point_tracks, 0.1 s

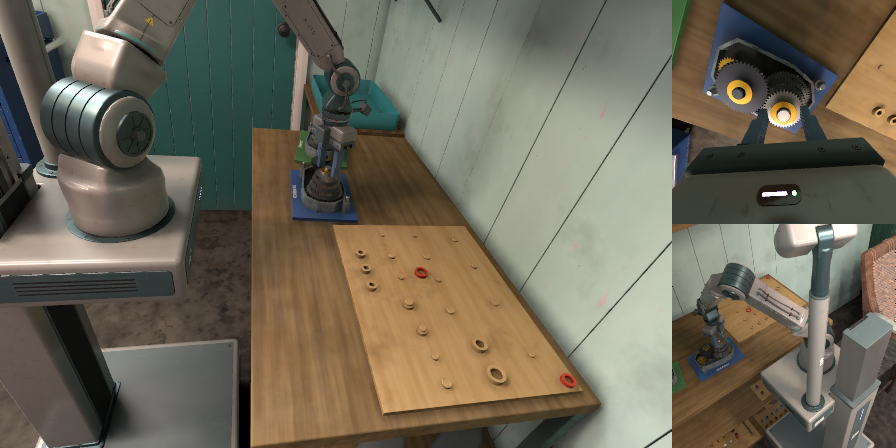R -20 -145 941, -15 79 59, 64 53 -55, 46. Base. Camera 1341, 15 -79 -59
0: (334.3, 121.2, 0.870)
1: (319.4, 160.5, 0.959)
2: (335.6, 172.0, 0.923)
base: (0.000, 0.000, 0.000)

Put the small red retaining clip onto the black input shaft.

0: (335.0, 118.6, 0.866)
1: (319.9, 158.3, 0.955)
2: (336.3, 169.8, 0.919)
